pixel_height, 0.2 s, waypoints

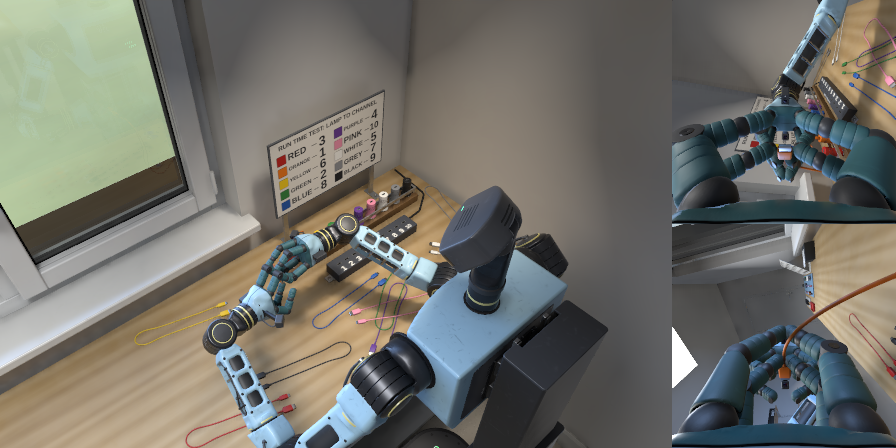R -167 1039 901, -79 -1 -62, 11 98 -15, 0, tips 19 -3 132, 19 7 132, -19 9 131, -19 -8 131. L -124 1027 858, 66 3 75, 11 98 -13, 19, tips 19 18 109, 19 -18 109, -19 -18 109, -19 18 109. Base. Camera 1294, -1 70 71, 100 2 0

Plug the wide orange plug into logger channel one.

R274263250532503495501t500513493i500480489m500484492r500517491 L275291268500500501499t500500500i500500500m500500500r500499500 B500500500
